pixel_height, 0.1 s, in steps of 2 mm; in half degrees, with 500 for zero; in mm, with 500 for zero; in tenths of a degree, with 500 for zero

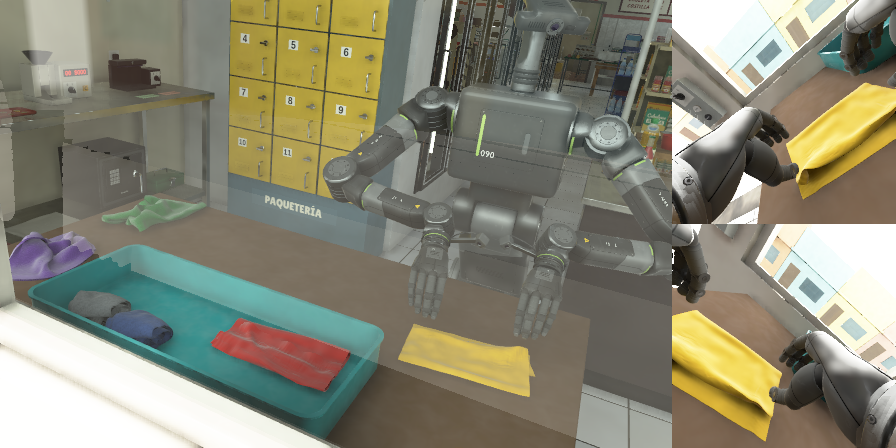R 256 585 991, -9 91 -40, -21 -41 -89, 42, tips 15 19 125, 21 75 126, 4 75 125, -13 75 122, -28 77 109. L 437 585 944, -19 91 -36, 42 41 81, 42, tips 15 -18 125, 21 -75 126, 4 -75 126, -12 -75 121, -27 -77 110. Base. Camera 1463, 3 38 92, 100 -9 0

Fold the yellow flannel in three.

R429310438504500500499t500500500i499501499m500500500r501500499l500500500 L521330438502500499501t500501500i500500500m500500500r500500500l500501500 B500500500
